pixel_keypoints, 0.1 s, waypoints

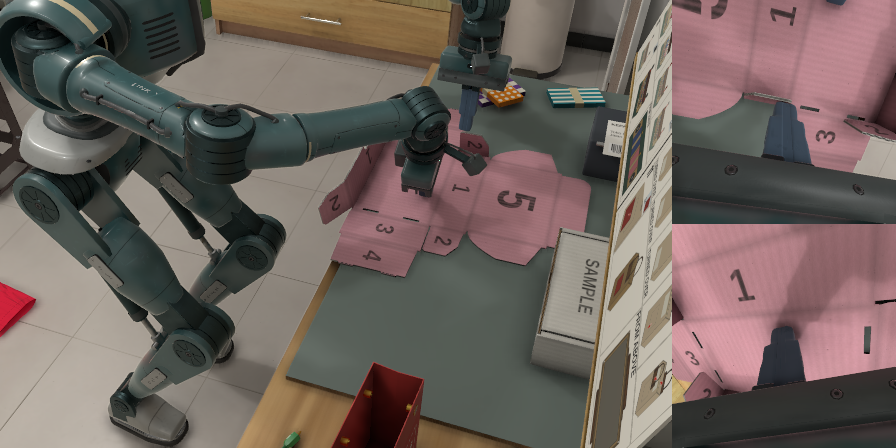R 149 -58 1305, 12 47 87, -30 85 -42, 0. L 223 -174 1354, -6 86 51, -94 -22 25, 0. Base. Camera 851, 0 -75 -67

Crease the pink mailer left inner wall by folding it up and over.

R587399509589450508586465508 L632214521618304533630308533 B500500500
